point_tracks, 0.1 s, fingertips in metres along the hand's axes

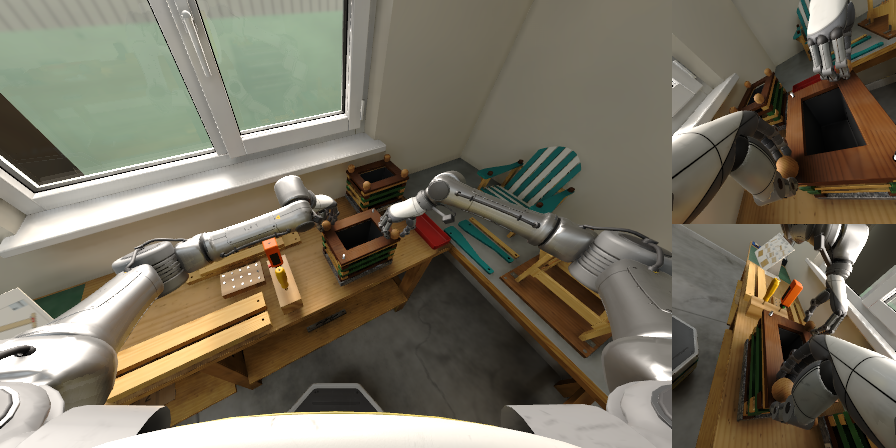R 203 35 767, 1 65 76, -100 -5 6, 33, tips 15 26 134, 25 75 135, 6 75 136, -11 76 132. L -33 2 787, 0 66 75, -64 57 -51, 32, tips 15 -27 134, 25 -75 135, 7 -75 135, -11 -72 132. Base. Head 0 49. Camera 786, 0 -66 -75
0: (401.9, 208.7, 0.675)
1: (402.2, 233.5, 0.765)
2: (386.6, 232.7, 0.768)
3 thumb: (0.015, 0.026, 0.134)
4 index: (0.025, 0.075, 0.135)
5 middle: (0.006, 0.075, 0.136)
6 ring: (-0.011, 0.076, 0.132)
10: (324.2, 198.1, 0.698)
11: (320.5, 227.9, 0.774)
12: (330.4, 219.4, 0.801)
13 thumb: (0.015, -0.027, 0.134)
14 index: (0.025, -0.075, 0.135)
15 middle: (0.007, -0.075, 0.135)
16 ring: (-0.011, -0.072, 0.132)
base: (0.000, 0.000, 0.000)
head: (-0.001, 0.848)

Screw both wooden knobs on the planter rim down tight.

0: (401.9, 207.7, 0.675)
1: (399.2, 230.3, 0.772)
2: (388.7, 234.6, 0.760)
3 thumb: (0.016, 0.031, 0.134)
4 index: (0.025, 0.070, 0.135)
5 middle: (0.006, 0.069, 0.136)
6 ring: (-0.011, 0.071, 0.132)
10: (324.4, 198.2, 0.698)
11: (324.3, 228.3, 0.774)
12: (327.0, 218.9, 0.802)
13 thumb: (0.016, -0.030, 0.134)
14 index: (0.025, -0.070, 0.135)
15 middle: (0.007, -0.071, 0.135)
16 ring: (-0.011, -0.070, 0.132)
base: (0.000, 0.000, 0.001)
head: (-0.004, 0.848)
